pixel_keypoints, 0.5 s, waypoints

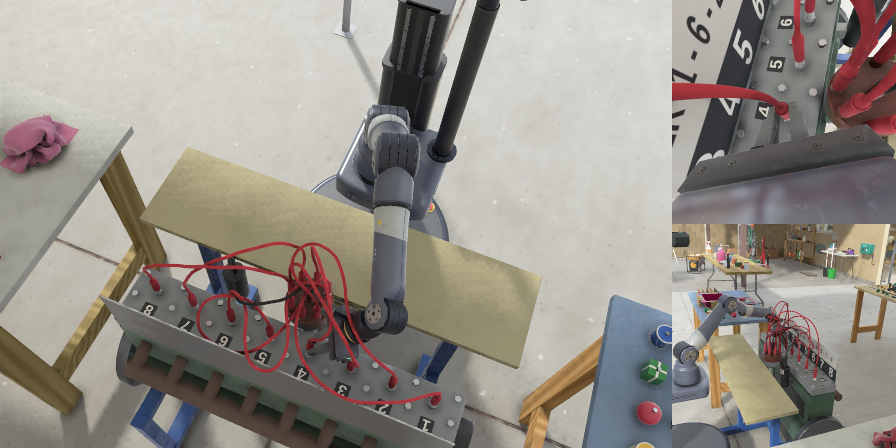R -51 275 1373, -69 39 61, -6 -87 49, 16. Base. Camera 1419, 4 -50 -87

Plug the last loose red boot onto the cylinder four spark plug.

R513658500477697498476665503 B500500500
